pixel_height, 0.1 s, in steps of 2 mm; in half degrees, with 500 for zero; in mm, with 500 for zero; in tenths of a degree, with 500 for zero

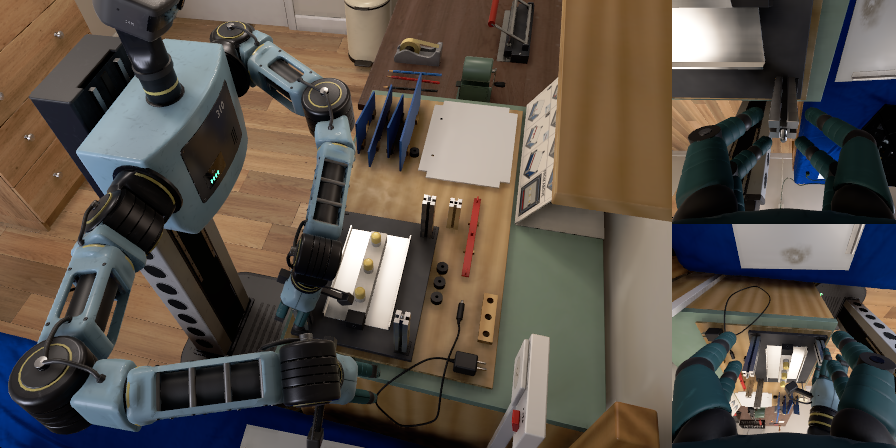R -69 786 297, 6 95 32, -98 0 18, 100, tips 18 -58 131, 19 58 131, -19 58 131, -19 -58 131. L -161 897 489, -32 94 12, -29 2 -96, 42, tips 18 29 131, 19 -29 130, -19 -21 131, -19 21 131. Base. Camera 1793, -7 79 61, 100 9 0

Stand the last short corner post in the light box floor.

R335379503500500500499t500500500i500500500m500500500r500500500 L293305448500500500496t500498500i500502501m500495500r500505500 B500500500
